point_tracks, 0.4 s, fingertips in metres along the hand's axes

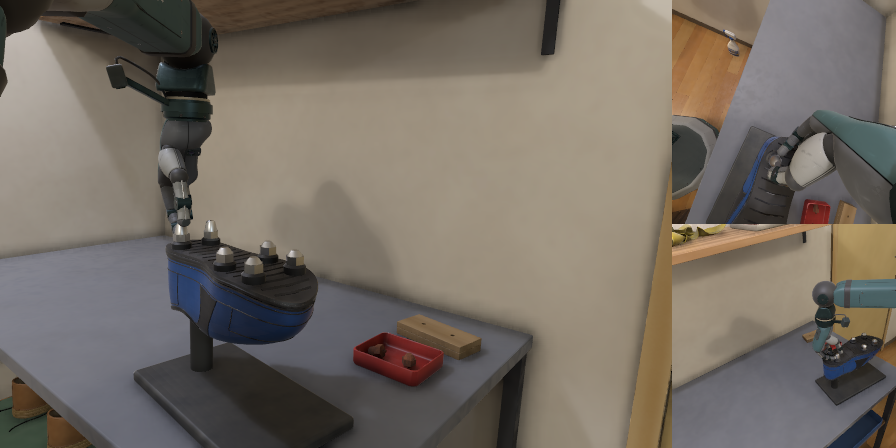R -201 -1 611, 23 89 -40, -37 46 81, 10, tips 14 29 124, 16 64 125, 7 44 67. Base. Camera 328, 4 -98 -17
0: (171.4, 146.2, 0.659)
1: (181.1, 217.1, 0.599)
2: (178.8, 227.8, 0.624)
3 thumb: (0.014, 0.029, 0.124)
4 index: (0.016, 0.064, 0.125)
5 middle: (0.007, 0.044, 0.067)
base: (0.000, 0.000, 0.000)

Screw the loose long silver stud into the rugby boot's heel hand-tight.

0: (123.4, 145.0, 0.606)
1: (184.5, 215.9, 0.602)
2: (167.1, 229.1, 0.611)
3 thumb: (0.015, 0.027, 0.124)
4 index: (0.016, 0.065, 0.125)
5 middle: (0.007, 0.043, 0.070)
